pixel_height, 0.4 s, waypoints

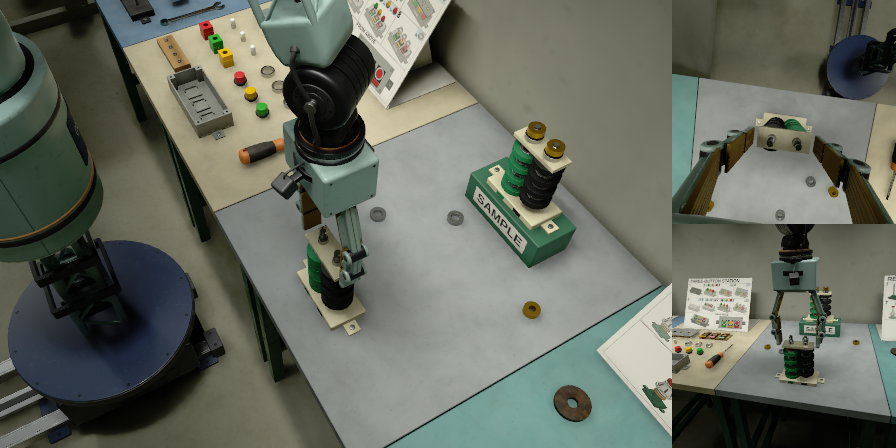R -7 813 556, 0 100 0, -49 0 87, 113. Camera 970, 0 81 59, 100 0 0

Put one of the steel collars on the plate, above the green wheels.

R330220217500500499461
